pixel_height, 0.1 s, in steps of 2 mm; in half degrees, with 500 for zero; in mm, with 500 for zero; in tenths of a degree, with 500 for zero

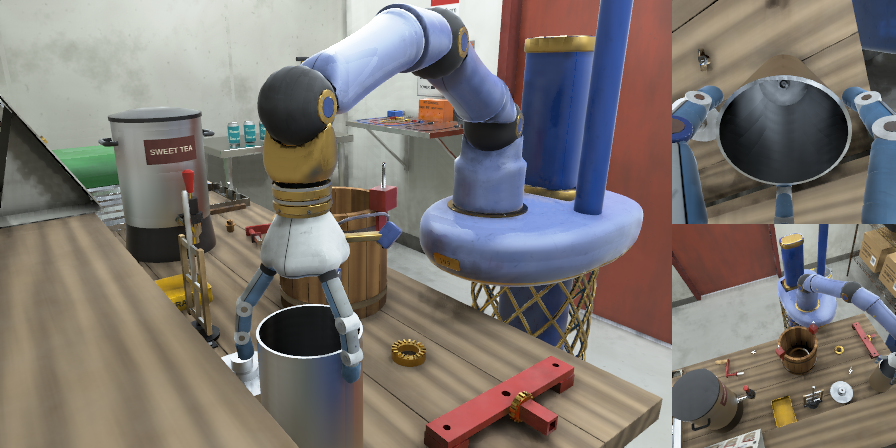R -34 294 495, 1 100 0, -37 1 -93, 124, tips 0 -71 147, 60 35 148, -60 35 148. Base. Camera 1266, -1 31 95, 100 2 0

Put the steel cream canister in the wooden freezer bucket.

R309350479499500501501t500501500i500500499m501500499
